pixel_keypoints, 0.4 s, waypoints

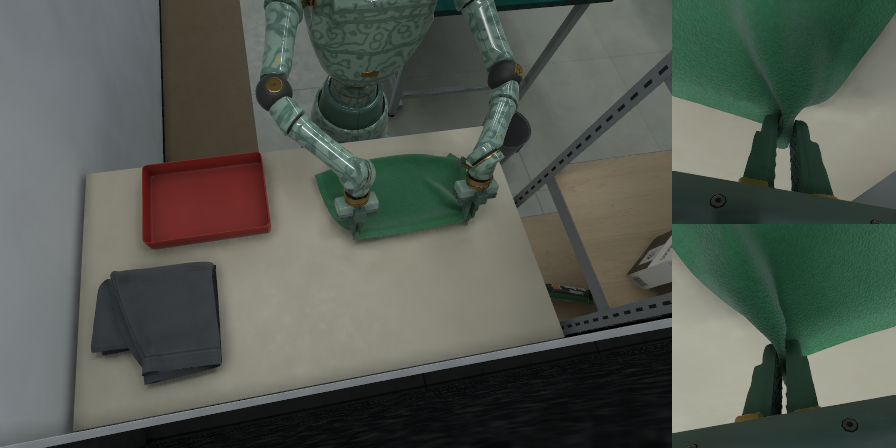R 58 18 1162, 3 69 73, 97 -18 14, 6. L 394 -31 1206, 3 68 73, 98 -16 11, 12. Base. Camera 1136, 6 -37 -93

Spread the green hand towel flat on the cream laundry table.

R520472518514518517525515517 L636449515631492513624493514 B500500500
